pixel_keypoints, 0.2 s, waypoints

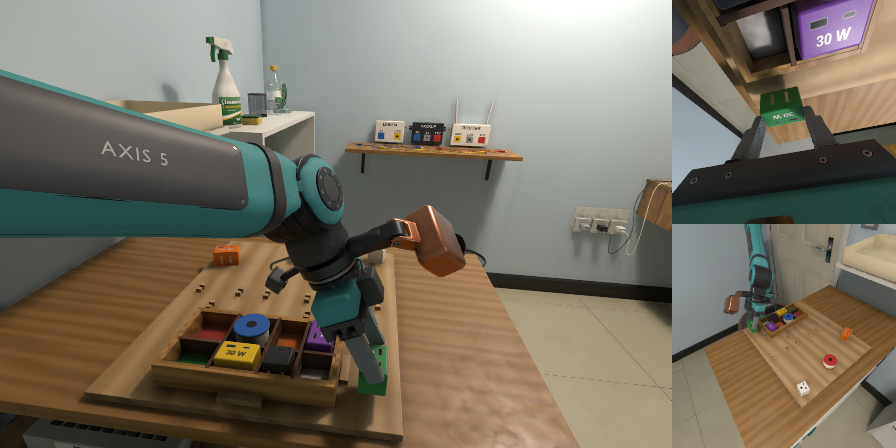R 49 167 450, 41 87 28, 14 -37 92, 54. Camera 402, 3 -93 -37

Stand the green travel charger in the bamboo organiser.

R464550441511692477504637471
